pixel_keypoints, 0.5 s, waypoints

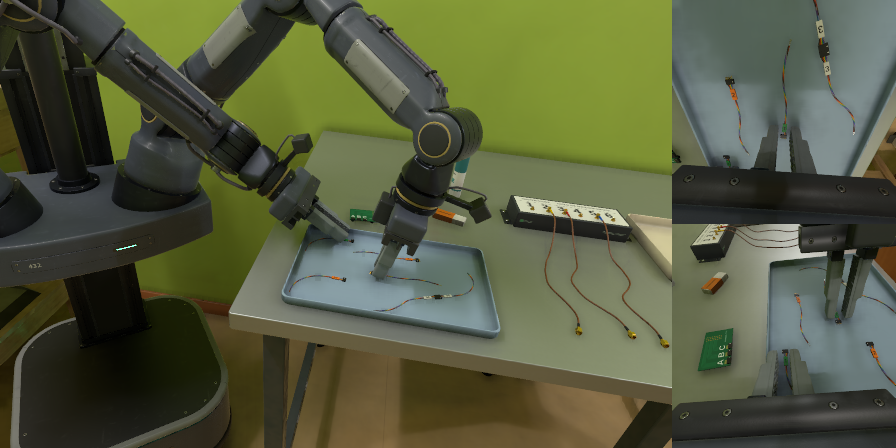R 8 12 734, 77 60 22, -16 51 -84, 13. L 70 65 658, -31 78 54, -22 50 -84, 13. Camera 416, 8 -85 -53

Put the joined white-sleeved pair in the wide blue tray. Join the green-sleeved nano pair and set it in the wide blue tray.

R449447502506504502503520502 L575471504542574504545555503
